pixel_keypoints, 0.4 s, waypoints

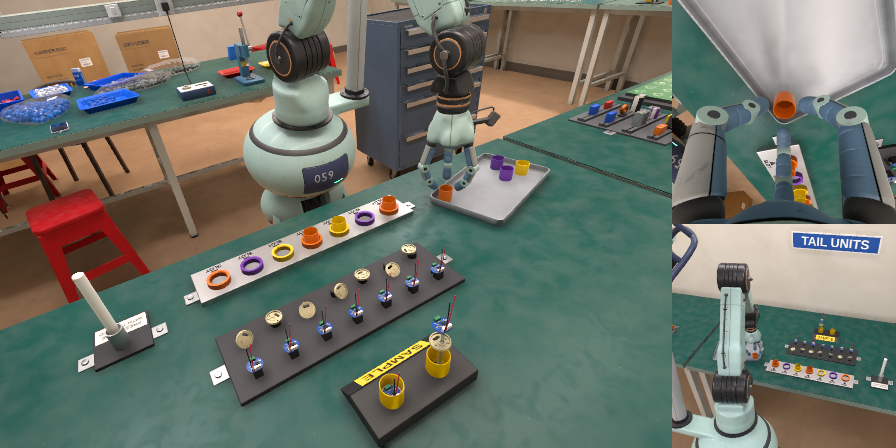R 231 -92 775, 10 82 57, -26 57 -78, 38, tips 0 -27 147, 23 13 147, -24 13 147. Base. Camera 439, -9 -82 -57

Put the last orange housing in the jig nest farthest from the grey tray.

R612362512t500500500i500501500m500500500 B500500500
